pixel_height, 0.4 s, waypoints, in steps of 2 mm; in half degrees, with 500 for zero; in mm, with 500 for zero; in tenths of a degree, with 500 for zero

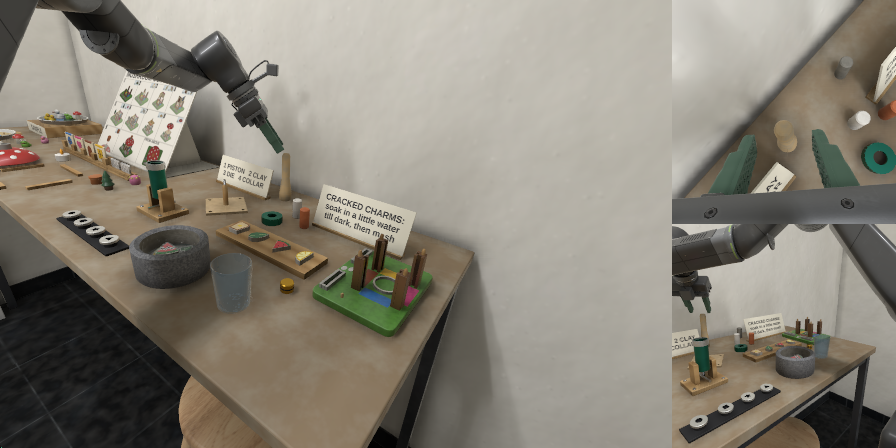R -130 169 788, 57 82 10, 18 0 -98, 50. Base. Camera 1114, 4 43 90, 100 -9 0

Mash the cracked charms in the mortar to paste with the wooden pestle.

R279150466499500500500 B500500500
